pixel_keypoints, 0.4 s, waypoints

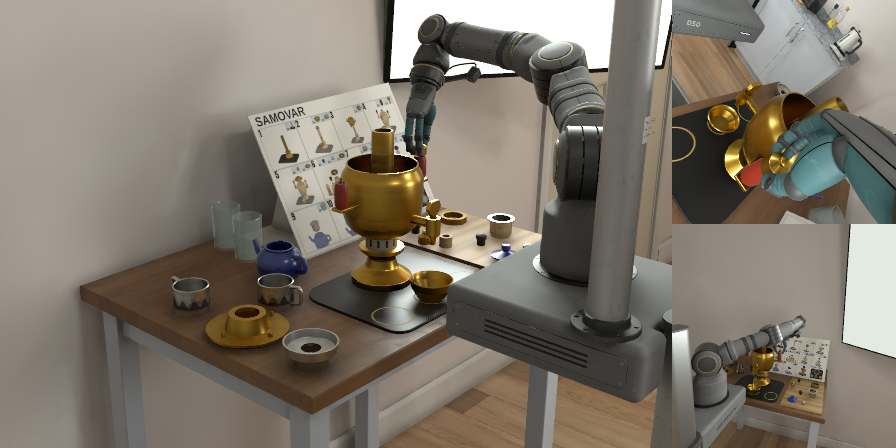R 155 -142 1804, 1 94 35, -48 31 -82, 21, tips 13 22 105, 20 55 105, 6 56 105. Base. Camera 730, -1 -94 -35

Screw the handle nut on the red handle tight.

R584288500586382495579386505t501515496i499493497m499494497 B500500500
